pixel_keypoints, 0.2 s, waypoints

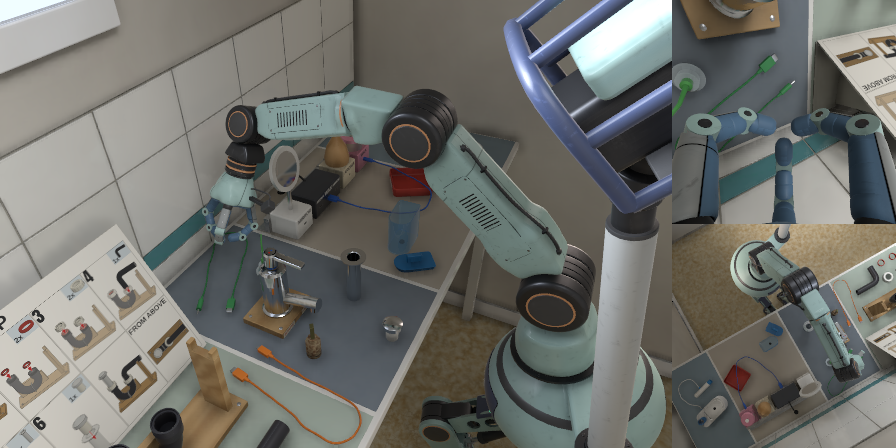R -237 35 1107, -29 91 31, -85 -9 -51, 17, tips 0 -17 132, 14 8 132, -14 8 132. Base. Camera 855, -3 -78 -62

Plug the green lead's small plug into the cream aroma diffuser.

R388460510383541505363537505t500500500i501501501m499501501 B500499500
